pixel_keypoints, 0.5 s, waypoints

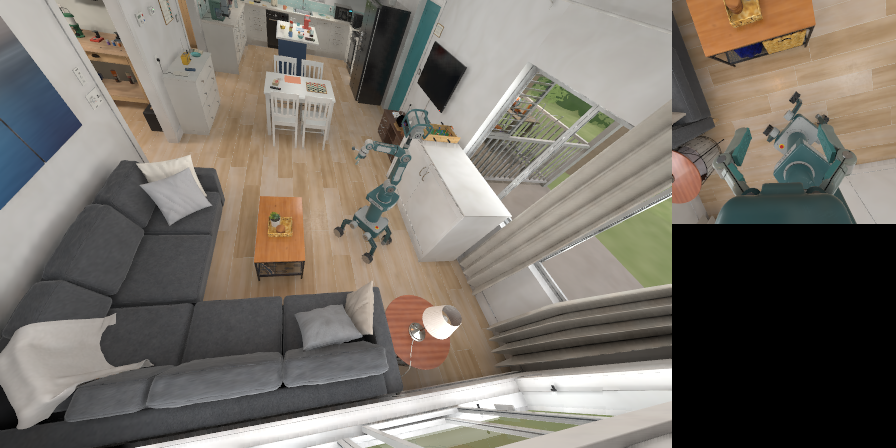R 177 -560 2017, -50 53 68, 5 -77 64, 70. Base. Camera 2464, 18 -59 -78

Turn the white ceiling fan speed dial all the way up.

R526391500 B354503507
